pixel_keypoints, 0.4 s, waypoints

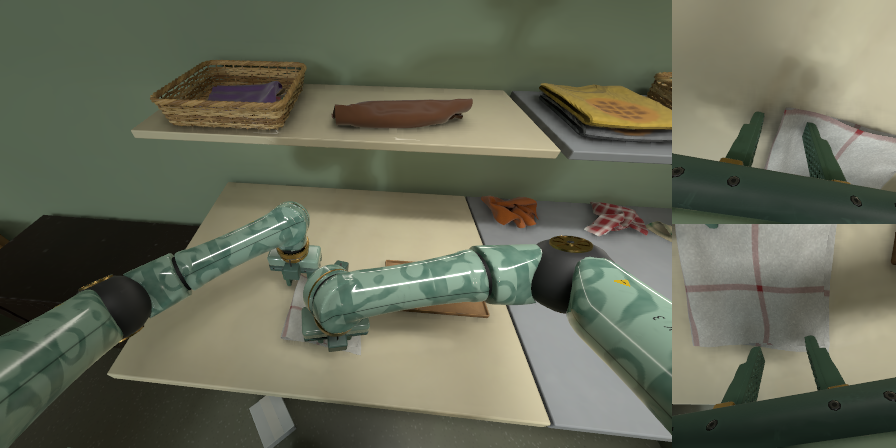R -3 226 534, -1 59 81, 99 -8 8, 46. L -89 144 658, 1 69 72, 99 7 -8, 44. Base. Head 6 46. Camera 1406, 0 -70 -72

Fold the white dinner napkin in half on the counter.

R477633509465661512497658506 L458541502477586502450582502 B500500500
